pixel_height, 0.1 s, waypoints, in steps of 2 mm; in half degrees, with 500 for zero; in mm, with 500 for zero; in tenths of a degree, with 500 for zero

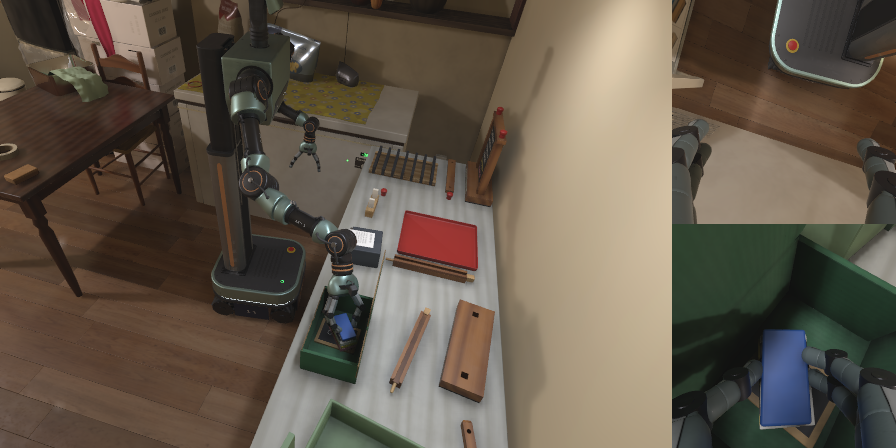R 98 938 664, 11 82 -56, -93 -12 -36, 35, tips 0 -27 145, 12 24 146, -12 27 147. L -75 1152 1796, -10 99 -9, -99 -11 -7, 126, tips 0 75 145, 12 -74 147, -12 -74 147. Base. Camera 1831, 5 65 76, 100 -8 0

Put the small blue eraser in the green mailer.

R344323447500500500486t500502499i500498500m500497499 L304166339500500500500 B500500500
